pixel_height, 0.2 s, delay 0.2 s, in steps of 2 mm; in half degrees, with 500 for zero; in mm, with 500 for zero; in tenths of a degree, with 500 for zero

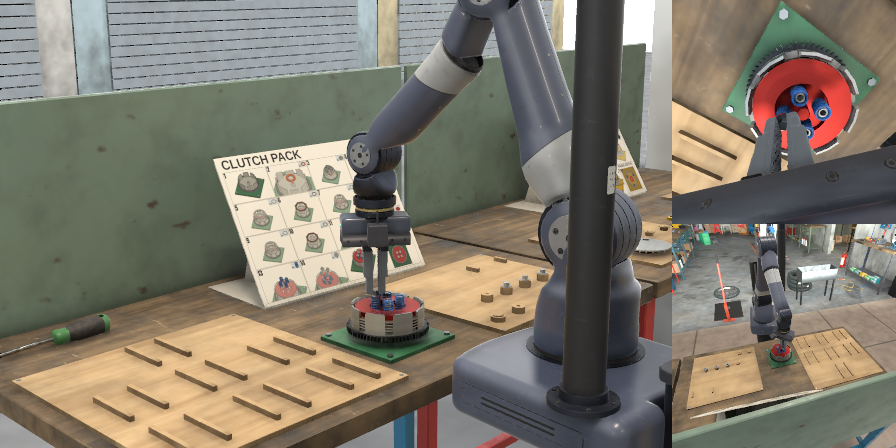R 57 467 1517, 0 100 0, 100 0 8, 9. Base. Camera 1422, 0 23 97, 100 2 0

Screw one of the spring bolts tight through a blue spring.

R374285477500567500491 B500500500
